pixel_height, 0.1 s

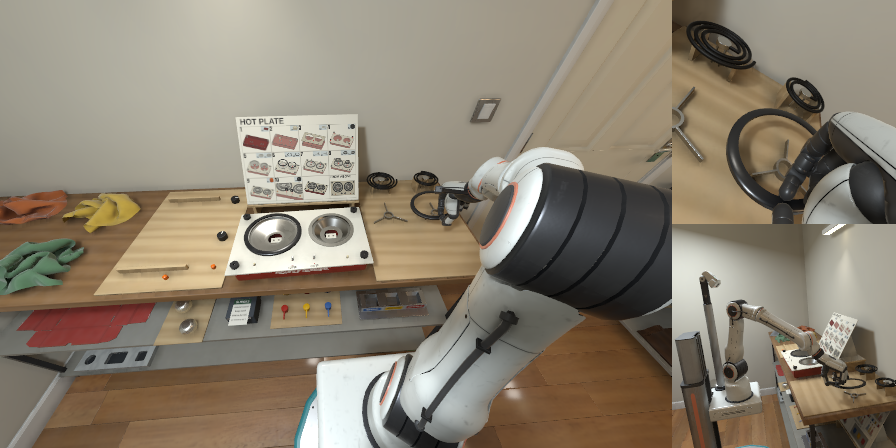R 379 556 583, 1 100 0, 16 -1 99, 0, tips 24 52 155, 26 78 156, 9 62 95, -14 57 85, -30 57 76. Base. Head -5 45. Camera 622, 0 71 71, 100 0 0

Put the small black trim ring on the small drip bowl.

R433214095499501500500t501508497i501494497m500500496r499501497l500501497 B500500500 E500499
